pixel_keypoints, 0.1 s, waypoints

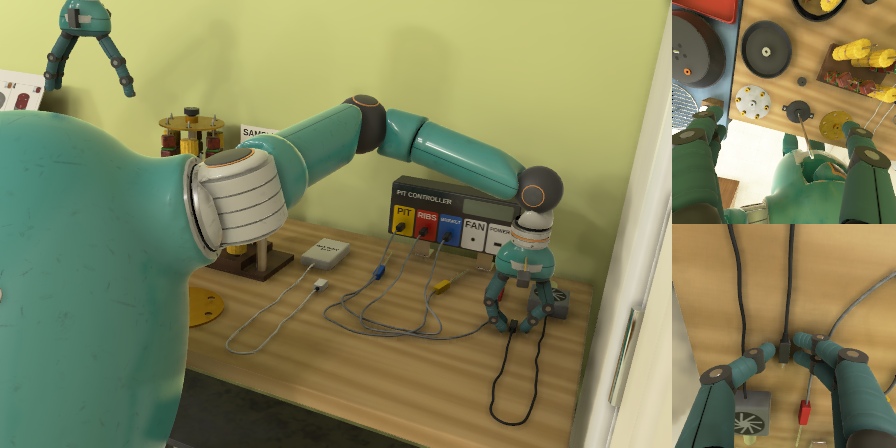R 296 163 1045, -4 92 40, -96 -14 22, 19, tips 0 -18 146, 12 18 146, -12 18 146. L -444 -250 1136, -6 93 35, 98 12 -15, 126, tips 0 75 145, 12 -74 147, -12 -74 147. Base. Camera 1319, 6 -93 -35

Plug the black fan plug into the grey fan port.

R688550501686648501665643500t500505499i500496500m500495500 L250188500 B500500500
